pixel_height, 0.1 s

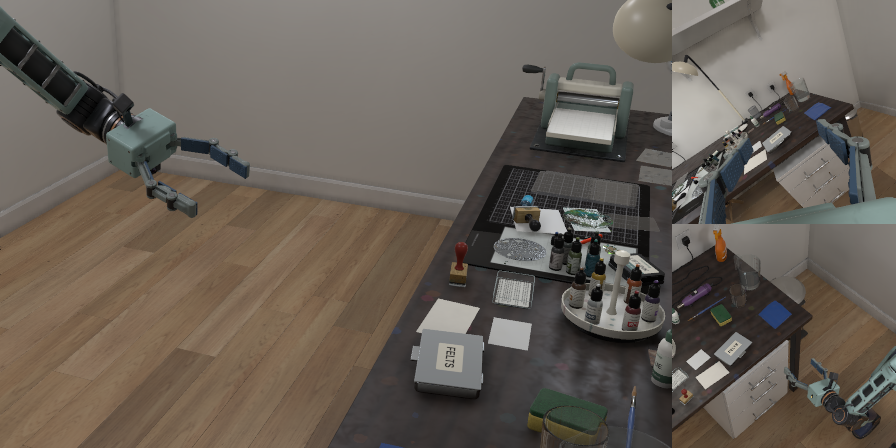R -163 465 1177, 82 26 -51, -57 23 -79, 107. Camera 721, 1 40 91, 100 -4 0

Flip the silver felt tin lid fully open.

R238199240516506502484
